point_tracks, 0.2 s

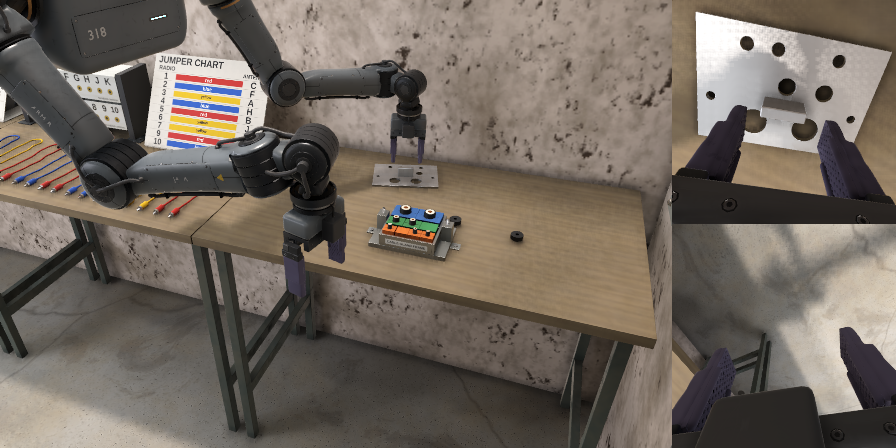R -30 75 905, 3 84 55, -59 46 -67, 94. L 199 -188 1578, 2 84 54, 99 5 -11, 63. Base. Camera 775, -3 -84 -55
0: (313.2, 205.8, 0.839)
1: (337.2, 252.0, 0.943)
2: (294.3, 288.1, 0.866)
10: (407.8, 116.1, 1.512)
11: (420.6, 156.8, 1.573)
12: (390.9, 155.8, 1.582)
base: (0.000, 0.000, 0.000)

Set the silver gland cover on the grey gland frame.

0: (313.2, 205.7, 0.839)
1: (337.2, 251.9, 0.943)
2: (294.3, 287.9, 0.867)
10: (406.9, 126.5, 1.529)
11: (419.6, 166.3, 1.590)
12: (390.2, 165.3, 1.599)
